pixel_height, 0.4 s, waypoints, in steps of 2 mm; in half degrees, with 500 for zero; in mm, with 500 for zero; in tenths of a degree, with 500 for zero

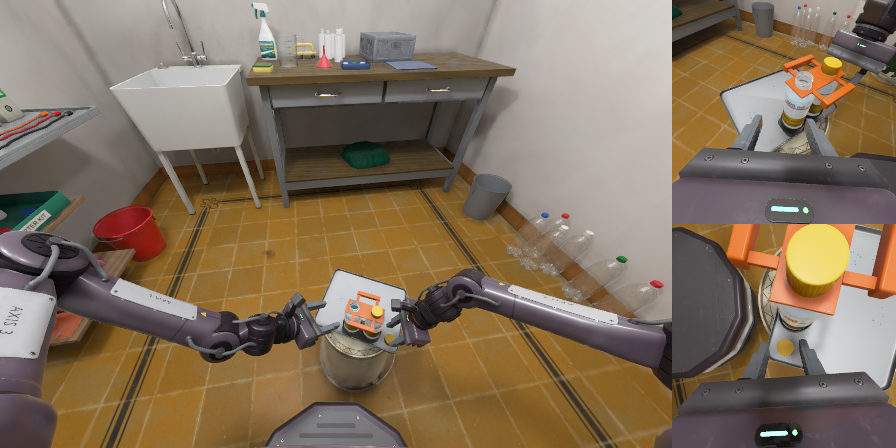R 167 694 250, -41 91 0, 0 0 100, 42. L -22 627 278, 70 56 45, 54 0 -84, 61. Base. Camera 1149, 0 69 72, 100 0 0

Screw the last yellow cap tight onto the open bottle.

R391333225500499500500 L334323235511524481500 B500500500
